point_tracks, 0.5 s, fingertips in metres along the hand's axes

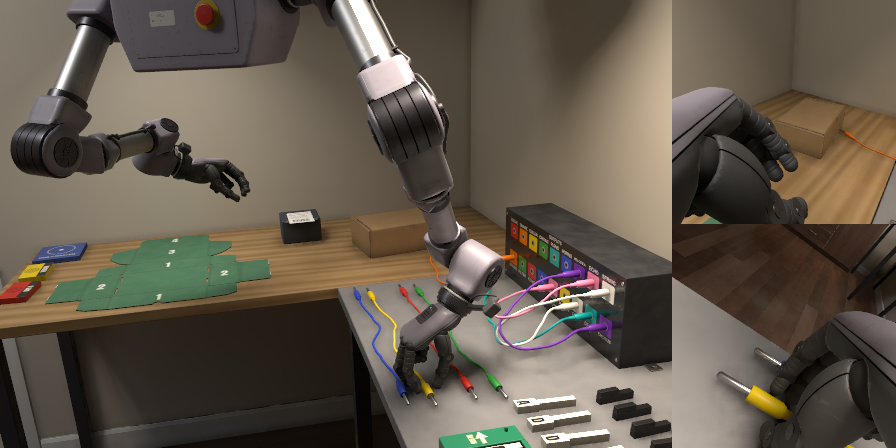R 157 277 1056, 6 98 20, -98 10 -16, 22, tips 15 28 124, 22 65 125, 5 66 125, -11 40 66, -27 38 60. L -234 -75 1471, 69 72 8, -41 48 -77, 22, tips 15 -28 124, 22 -65 125, 5 -66 125, -11 -40 66, -27 -38 59. Base. Camera 596, -6 -95 -29
0: (423.1, 317.0, 1.031)
1: (437.0, 380.5, 1.059)
2: (413.8, 383.8, 1.052)
3 thumb: (0.015, 0.028, 0.124)
4 index: (0.022, 0.065, 0.125)
5 middle: (0.005, 0.066, 0.125)
6 ring: (-0.011, 0.040, 0.066)
7 little: (-0.027, 0.038, 0.060)
10: (203.6, 156.3, 1.462)
11: (234.1, 196.0, 1.455)
12: (243.3, 188.3, 1.488)
13 thumb: (0.015, -0.028, 0.124)
14 index: (0.022, -0.065, 0.125)
15 middle: (0.005, -0.066, 0.125)
16 ring: (-0.011, -0.040, 0.066)
17 little: (-0.027, -0.038, 0.059)
base: (0.000, 0.000, 0.000)

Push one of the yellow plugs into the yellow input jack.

0: (422.9, 318.0, 1.032)
1: (433.5, 381.9, 1.059)
2: (416.4, 384.3, 1.054)
3 thumb: (0.015, 0.035, 0.125)
4 index: (0.022, 0.059, 0.125)
5 middle: (0.005, 0.060, 0.125)
7 little: (-0.027, 0.038, 0.059)
10: (203.4, 156.3, 1.462)
11: (233.9, 196.0, 1.455)
12: (243.2, 188.3, 1.488)
13 thumb: (0.014, -0.029, 0.125)
15 middle: (0.005, -0.067, 0.125)
